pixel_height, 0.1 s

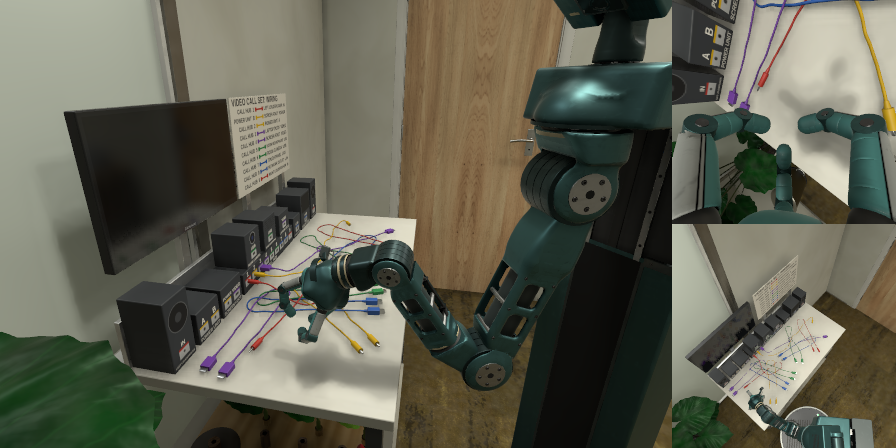R -77 445 629, -48 86 19, 80 52 -32, 35, tips 0 -26 137, 22 13 136, -22 13 137. Base. Camera 535, 0 35 94, 100 1 0

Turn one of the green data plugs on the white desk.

R299323090500500500499t500500500i500500500m500500500 B500500429
